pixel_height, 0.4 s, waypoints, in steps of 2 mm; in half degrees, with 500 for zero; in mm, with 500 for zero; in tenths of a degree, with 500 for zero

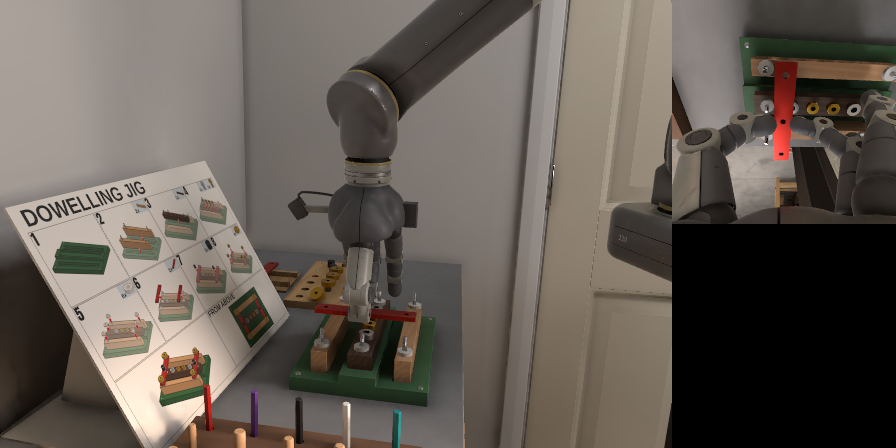R 43 287 721, 1 100 4, 21 -4 98, 14, tips 0 -21 158, 30 99 175, 0 17 161, -30 98 175. Base. Camera 1243, 0 23 97, 100 -2 0

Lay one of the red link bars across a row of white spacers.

R363310478500500499486t500503498i500500500m500495497r500500500 B500500500
